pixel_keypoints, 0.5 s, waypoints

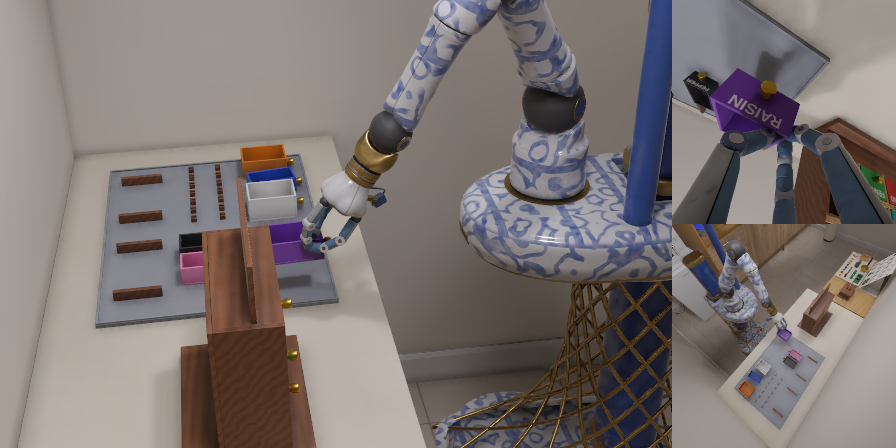R -43 34 1831, -54 76 35, 14 49 -86, 0, tips 0 -10 146, 5 4 146, -5 4 145. Base. Camera 1871, -3 -86 -50

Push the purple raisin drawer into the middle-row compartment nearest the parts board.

R534482422492554429495575418t500522487i475484478m525485480 B500500500
